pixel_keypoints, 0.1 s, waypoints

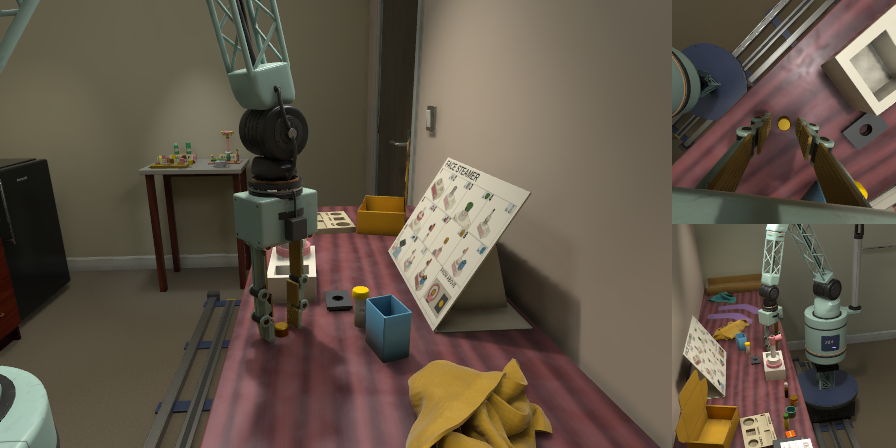R -100 176 775, 0 96 29, 71 -20 67, 50. Base. Camera 423, 0 -96 -29

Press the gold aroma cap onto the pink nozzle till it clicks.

R442551500440645522449639479 B500500500
